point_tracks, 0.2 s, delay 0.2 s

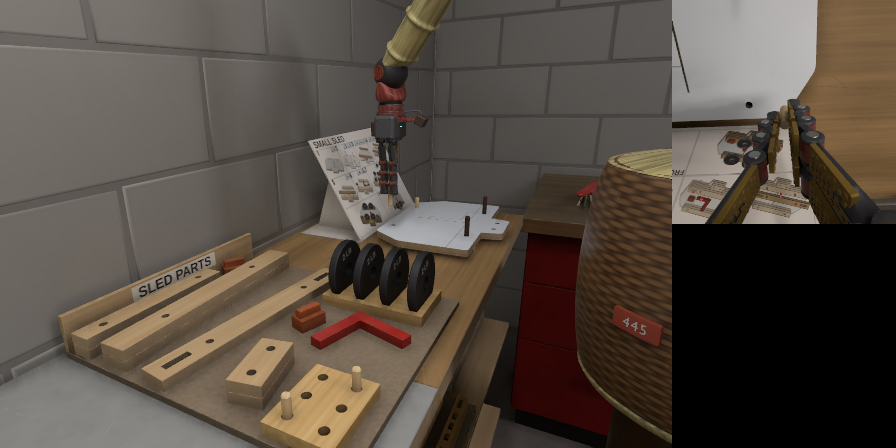R 141 -97 1116, 3 96 29, -48 27 -83, 9. Base. Camera 390, -3 -96 -29
0: (389.7, 138.1, 1.081)
1: (391.7, 184.3, 1.128)
2: (387.5, 186.5, 1.104)
base: (0.000, 0.000, 0.000)

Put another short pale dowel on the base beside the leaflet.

0: (393.1, 154.9, 1.155)
1: (394.2, 197.8, 1.199)
2: (391.5, 199.5, 1.182)
